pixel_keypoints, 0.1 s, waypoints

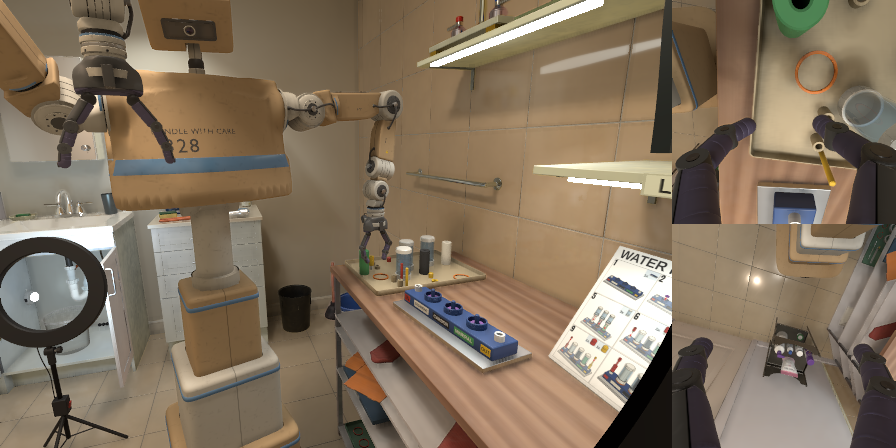R -350 -109 587, 2 98 22, 86 -13 50, 126, tips 0 -74 146, 0 74 147. L 137 116 1254, 2 98 22, 88 -13 46, 52, tips 0 35 146, 0 -34 147. Base. Camera 1286, -2 -98 -22

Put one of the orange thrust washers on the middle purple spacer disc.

R273282500230401500333396500 L537500514545547514531552514t500500500i500500500 B499500500
